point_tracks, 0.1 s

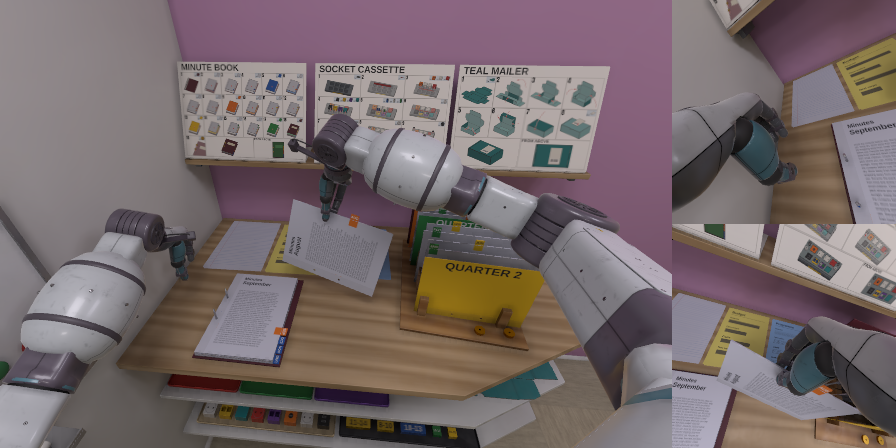R -23 -29 839, -21 88 43, 35 -34 87, 0, tips 22 49 152, 33 66 154, 10 67 154. L -430 118 860, -1 80 60, 25 59 -77, 52, tips 21 -22 153, 30 -94 154, 6 -94 154. Base. Head -26 34. Camera 734, 0 -83 -56
0: (335.7, 171.6, 0.787)
1: (325.3, 213.8, 0.830)
2: (328.0, 211.5, 0.847)
3: (0.022, 0.049, 0.152)
4: (0.033, 0.066, 0.154)
5: (0.010, 0.067, 0.154)
10: (171.1, 231.5, 0.787)
11: (182.8, 273.3, 0.832)
12: (186.2, 255.9, 0.888)
13: (0.021, -0.022, 0.153)
14: (0.030, -0.094, 0.154)
15: (0.006, -0.094, 0.154)
base: (0.000, 0.000, 0.000)
head: (-0.452, 0.593)

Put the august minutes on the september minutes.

0: (338.5, 176.3, 0.793)
1: (320.7, 216.7, 0.825)
2: (324.0, 215.6, 0.843)
3: (0.025, 0.074, 0.142)
4: (0.031, 0.054, 0.149)
5: (0.008, 0.056, 0.148)
10: (171.2, 231.3, 0.787)
11: (182.9, 273.1, 0.832)
12: (186.3, 255.6, 0.888)
